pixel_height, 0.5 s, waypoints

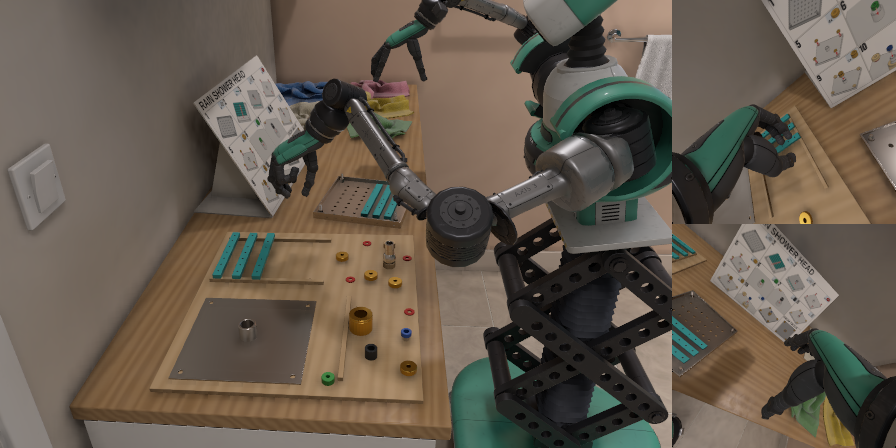R 148 386 1430, 0 100 0, -99 0 10, 96, tips 15 -12 123, 21 106 124, 4 106 125, -13 107 122, -28 104 102. L -93 499 1033, 0 100 0, 99 0 -14, 20, tips 15 -29 124, 24 -65 125, 6 -64 126, -10 -40 66, -21 -39 59. Base. Camera 625, -1 49 87, 100 3 0

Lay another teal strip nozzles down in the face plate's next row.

L261237060501493505500t500500500i500500500m500501500r500500500l500500500 B500500500
